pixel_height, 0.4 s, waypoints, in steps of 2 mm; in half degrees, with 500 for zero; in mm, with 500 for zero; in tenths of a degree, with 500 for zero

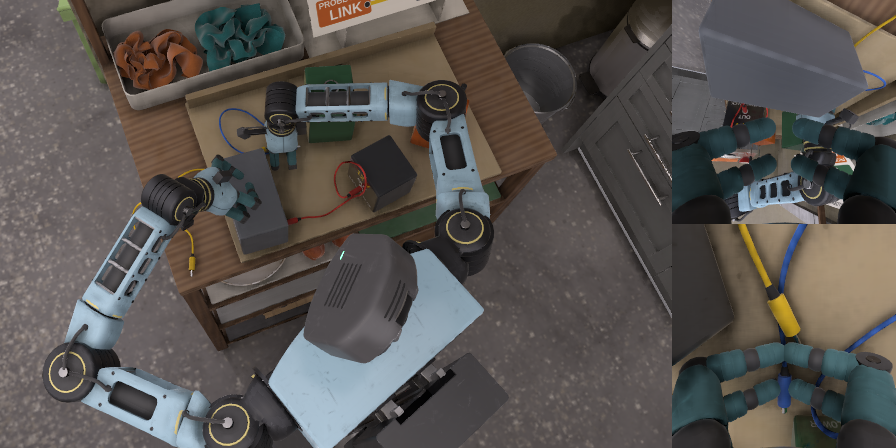R -30 1397 650, -3 100 0, -16 0 99, 0, tips 19 -6 108, 19 6 108, -19 11 109, -19 -11 108. L -95 1224 495, 49 76 43, -66 0 75, 12, tips 19 14 109, 19 -14 109, -19 -14 109, -19 14 109. Base. Camera 2285, 6 94 33, 100 -7 0

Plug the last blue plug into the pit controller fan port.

R285154443500514498501t500503498i500495497m500493496r500507496 L243186531500500500501t500500500i500500500m500500500r500500500 B500500500
